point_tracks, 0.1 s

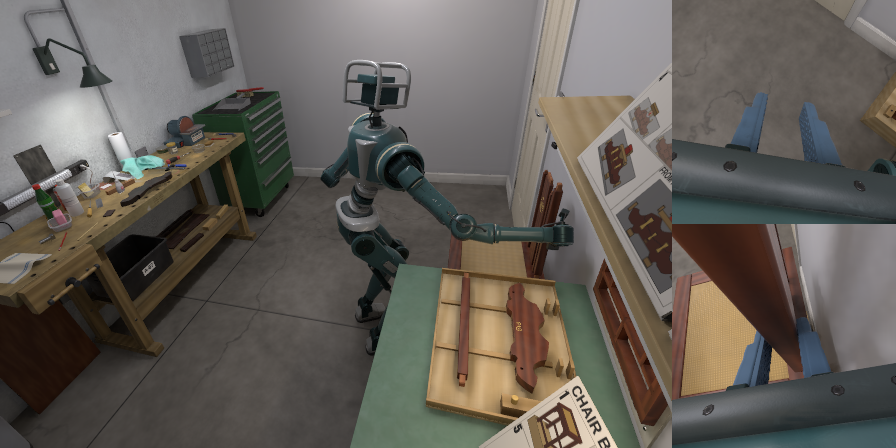R 788 54 1381, 30 9 95, 95 8 -31, 26. L 307 -321 2185, 70 44 56, 21 62 -75, 33. Base. Camera 1713, -10 -84 -54
0: (554.2, 235.7, 1.267)
1: (538.9, 236.8, 1.388)
2: (552.7, 238.0, 1.374)
10: (374.0, 157.6, 2.117)
11: (388.3, 171.0, 2.165)
12: (385.4, 166.4, 2.205)
base: (0.000, 0.000, 0.000)

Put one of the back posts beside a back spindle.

0: (554.3, 236.6, 1.268)
1: (542.7, 237.9, 1.385)
2: (549.1, 238.4, 1.378)
10: (373.9, 157.6, 2.117)
11: (388.3, 171.0, 2.165)
12: (385.4, 166.4, 2.205)
